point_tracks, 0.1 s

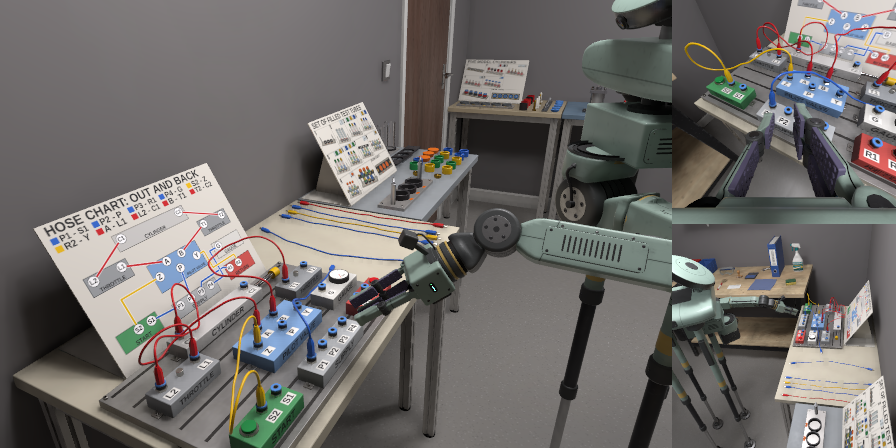R 49 143 796, -82 52 23, 0 -41 91, 24. Base. Camera 579, -3 -92 -40
0: (427.0, 272.8, 0.769)
1: (365.4, 316.4, 0.776)
2: (363.8, 301.4, 0.817)
base: (0.000, 0.000, 0.000)

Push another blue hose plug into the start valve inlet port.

0: (412.2, 241.0, 0.829)
1: (366.2, 294.3, 0.826)
2: (359.8, 281.6, 0.865)
